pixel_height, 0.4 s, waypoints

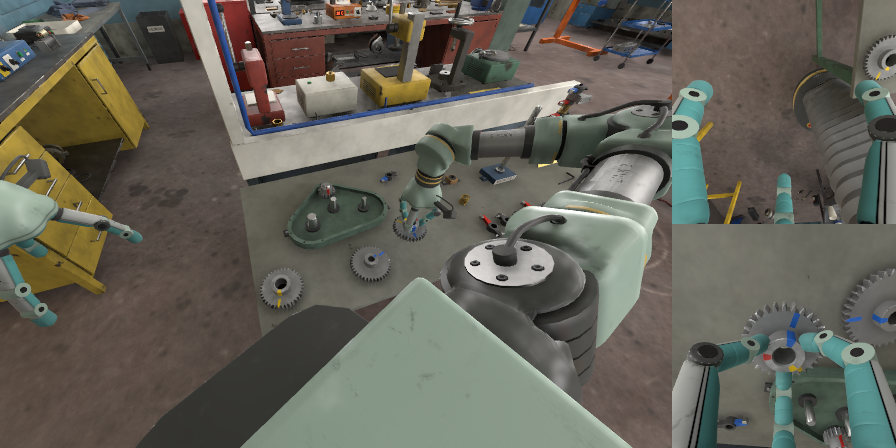R 214 521 448, 0 100 0, -100 0 2, 34, tips 0 -24 145, 22 12 146, -22 13 146. L -402 328 195, 0 100 0, 75 0 66, 142, tips 0 82 147, 71 -41 147, -71 -41 147. Base. Head -41 50. Camera 608, 0 76 64, 100 0 0

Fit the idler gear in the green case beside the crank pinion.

R379200120500432500485t500520490i473485484m528485483 L073264280500500500500 B500500500
